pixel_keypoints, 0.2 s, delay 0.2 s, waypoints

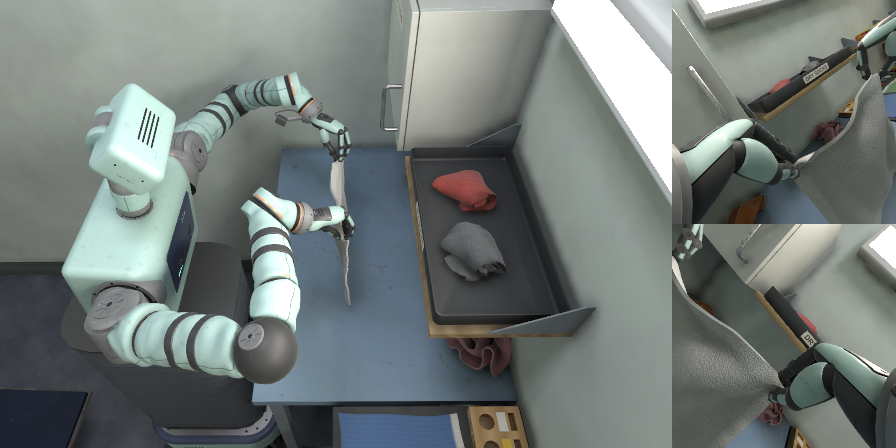R 16 20 972, 36 53 77, 90 -41 -14, 0, tips 12 30 105, 18 43 106, 4 42 106. L 7 -168 1126, 22 88 43, -90 1 44, 0, tips 12 -30 105, 18 -43 106, 3 -42 106. Base. Camera 1072, -2 -63 -77

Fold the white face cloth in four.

R488480520504526519512521519t507539477i498475486m501485490 L493340518500409518508408518t506461476i497526485m501513492 B501500500
